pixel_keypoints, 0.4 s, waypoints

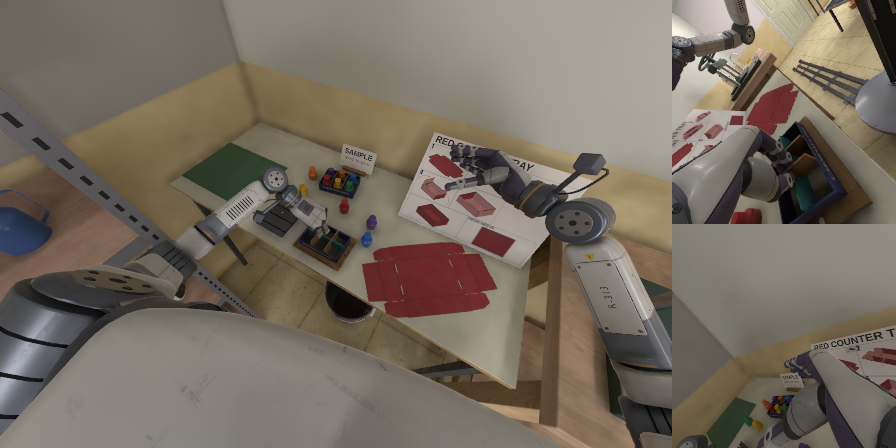R 259 -125 492, -89 -13 44, 36 -80 48, 96, tips 15 -12 123, 21 106 124, 4 106 125, -13 107 122, -28 104 102. L -57 26 736, 21 48 85, -82 -38 41, 0, tips 15 -38 124, 24 -54 126, 7 -54 125, -11 -43 56, -22 -42 51. Base. Camera 673, 0 -58 -81

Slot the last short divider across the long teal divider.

R684416500 L471480493476505499487512490t500511501i500491500m500491500r500502506l500501504 B500500500
